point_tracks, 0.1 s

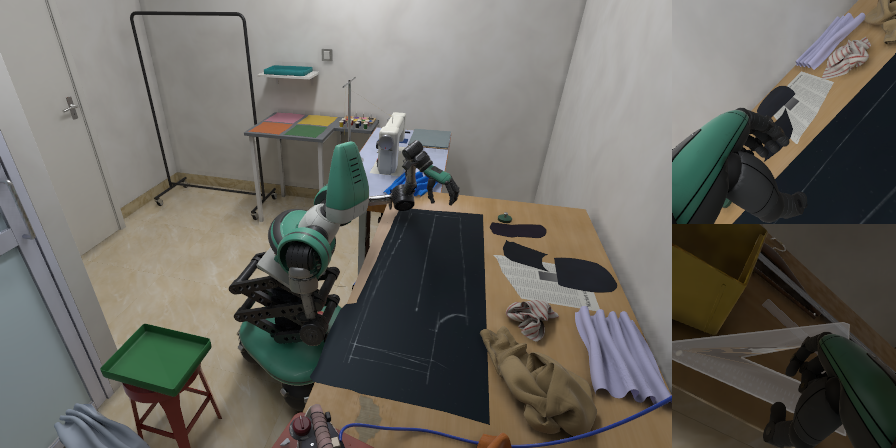R 340 660 1606, 2 86 51, 96 14 -26, 20, tips 17 22 107, 17 70 107, 6 45 64, -10 42 57, -22 41 52. L 402 -88 1568, 18 90 39, -81 -9 57, 57, tips 15 -10 124, 21 -82 126, 4 -83 125, -13 -83 121, -28 -85 109. Base. Camera 1731, -1 -86 -51
0: (425.4, 371.9, 1.545)
1: (417.2, 391.5, 1.612)
2: (427.7, 394.0, 1.601)
3: (0.017, 0.022, 0.107)
4: (0.017, 0.070, 0.107)
5: (0.006, 0.045, 0.064)
6: (-0.010, 0.042, 0.057)
7: (-0.022, 0.041, 0.052)
10: (438.4, 169.8, 1.521)
11: (431.3, 199.4, 1.590)
12: (450.9, 200.5, 1.545)
13: (0.015, -0.010, 0.124)
14: (0.021, -0.082, 0.126)
15: (0.004, -0.083, 0.125)
16: (-0.013, -0.083, 0.121)
17: (-0.028, -0.085, 0.109)
base: (0.000, 0.000, 0.000)

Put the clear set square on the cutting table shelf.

0: (424.9, 373.9, 1.548)
1: (418.8, 394.0, 1.613)
2: (425.3, 395.5, 1.606)
3: (0.016, 0.024, 0.106)
4: (0.018, 0.065, 0.105)
6: (-0.011, 0.042, 0.057)
7: (-0.021, 0.041, 0.052)
10: (438.3, 169.7, 1.521)
11: (431.3, 199.3, 1.590)
12: (450.8, 200.4, 1.546)
13: (0.015, -0.011, 0.124)
14: (0.022, -0.083, 0.125)
16: (-0.012, -0.083, 0.121)
